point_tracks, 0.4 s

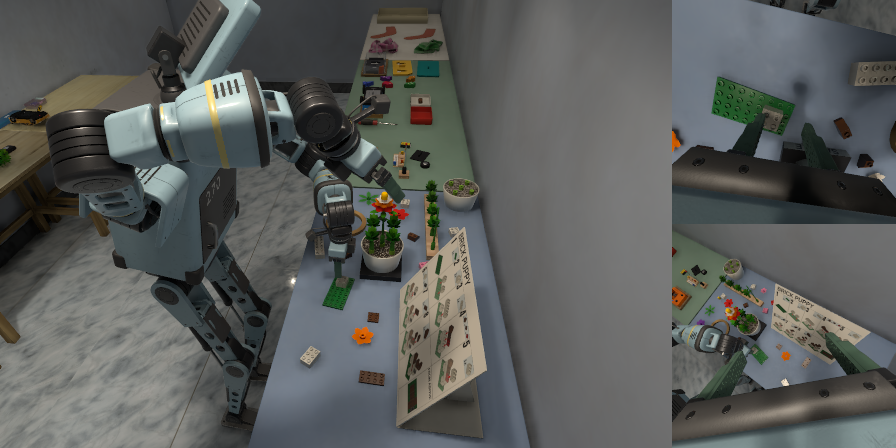R 71 -79 763, 49 41 77, 59 49 -64, 110. L 12 132 1289, 1 77 64, 18 -63 75, 52. Base. Camera 1753, -3 -78 -63
0: (342.6, 143.2, 0.670)
1: (352.0, 165.2, 0.804)
2: (398.8, 195.9, 0.721)
10: (339.0, 236.7, 1.212)
11: (341.1, 257.8, 1.316)
12: (337.0, 274.3, 1.262)
base: (0.000, 0.000, 0.000)

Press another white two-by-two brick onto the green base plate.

0: (342.9, 143.3, 0.670)
1: (352.2, 165.3, 0.804)
2: (399.0, 195.9, 0.722)
10: (336.4, 221.7, 1.237)
11: (333.3, 245.4, 1.334)
12: (335.2, 257.8, 1.290)
